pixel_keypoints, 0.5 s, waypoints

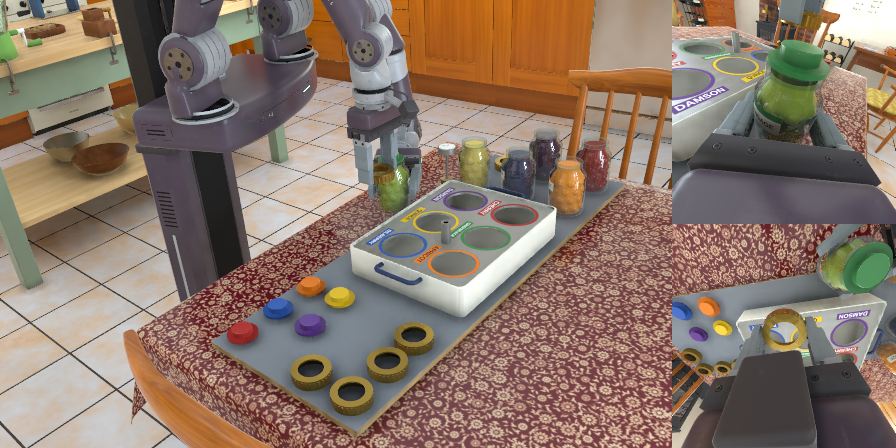R 75 -97 1184, 9 88 47, 65 -41 64, 58. L 113 -67 1317, -19 63 -75, -97 -2 23, 71. Base. Camera 660, -10 -87 -48

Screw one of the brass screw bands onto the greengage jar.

R547288575547388572555368573 L562399500536448499574448501 B500500500
